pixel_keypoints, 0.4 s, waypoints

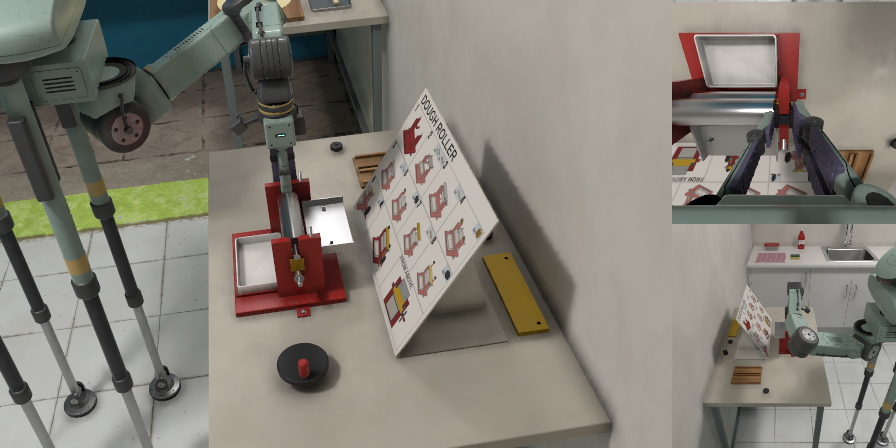R -96 -85 1312, 5 78 62, -14 -61 78, 22. Base. Camera 889, -5 -78 -62

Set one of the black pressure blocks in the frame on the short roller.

R442350500450445496448419505 B500500500
